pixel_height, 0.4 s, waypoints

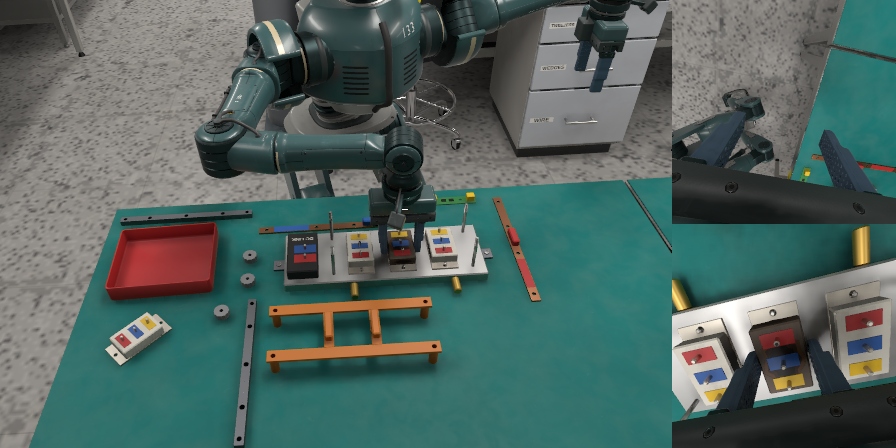R 86 742 763, 1 100 0, -100 1 -3, 50. L 479 573 1058, -3 100 -1, 1 -1 -100, 80. Base. Camera 780, -3 67 74, 100 4 0

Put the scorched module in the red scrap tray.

R399242042500500500485 L587074207
